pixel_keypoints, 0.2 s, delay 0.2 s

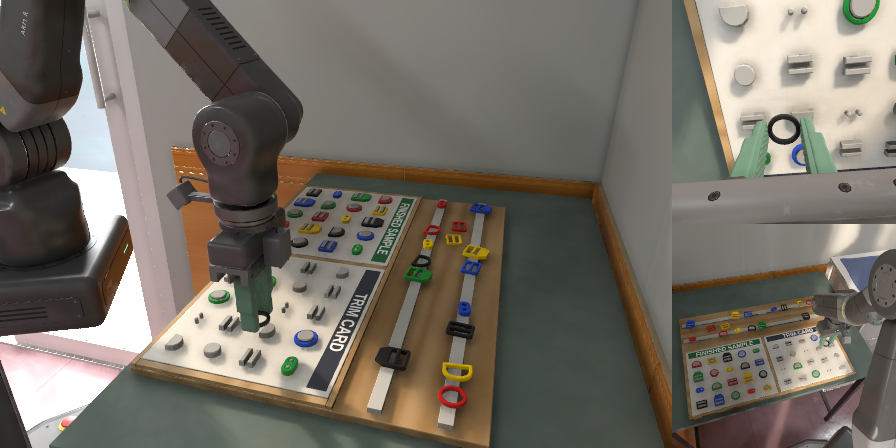R -97 108 654, 2 90 43, 30 -42 86, 29. Camera 439, -2 -90 -43

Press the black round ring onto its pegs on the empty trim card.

R361528483364675488382645480
